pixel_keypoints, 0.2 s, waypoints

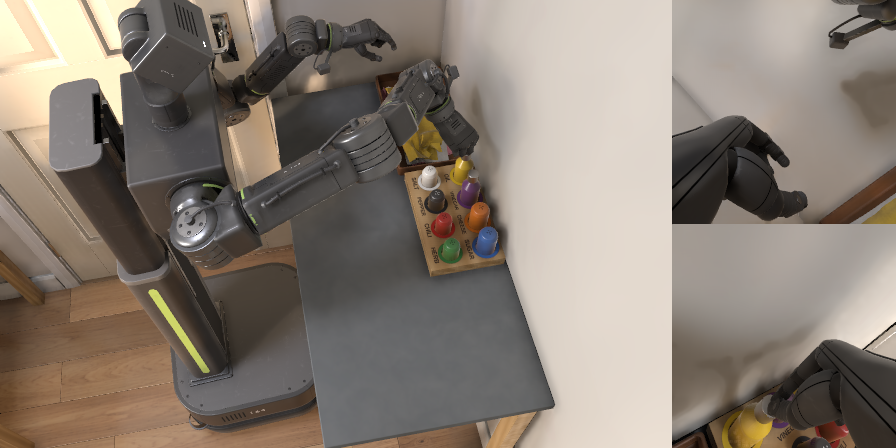R 283 -164 1462, 24 40 88, 63 63 -46, 0, tips 13 33 104, 14 41 105, 5 38 53, -8 36 47, -18 35 43. L 113 -392 1540, 66 29 70, -73 47 49, 17, tips 12 -19 105, 13 -61 106, 5 -36 62, -8 -34 55, -18 -33 50. Base. Camera 1311, -6 -52 -85

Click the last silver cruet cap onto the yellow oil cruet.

R625345504625385504632393504t501510497i501492497m500500500r500500501l500500500 L516204500542251502556235499t500500500i500499501m500500499r500500499l500500499 B500500500
